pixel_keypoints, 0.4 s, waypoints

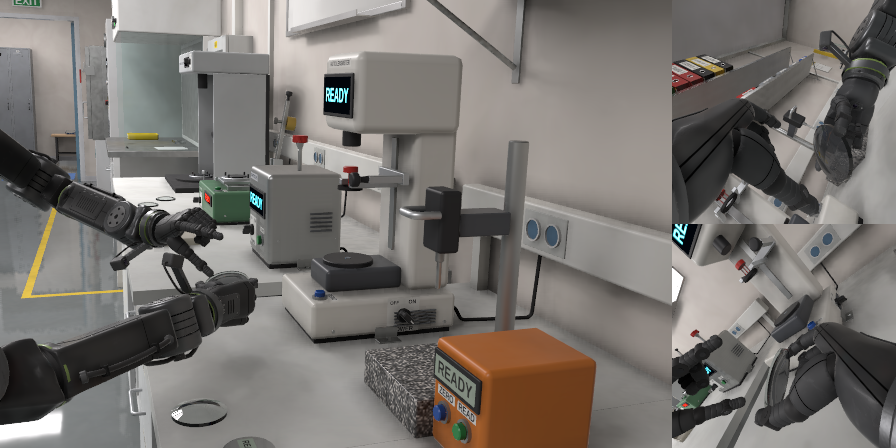R -169 93 1069, -29 -12 95, 96 -3 29, 45, tips 12 0 104, 13 79 106, 5 37 57, -8 35 51, -18 34 46. L -197 48 1100, 81 56 -16, -28 62 73, 61, tips 13 10 103, 13 -89 104, 5 -37 63, -8 -34 55, -18 -33 50. Camera 408, 3 -98 -19

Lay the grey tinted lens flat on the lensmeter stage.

R403614500375589502408586498t501504500i500495501m500500501r500499501l500500500 L321489495375572495383531498t500499500i500500501r500500500l500500500
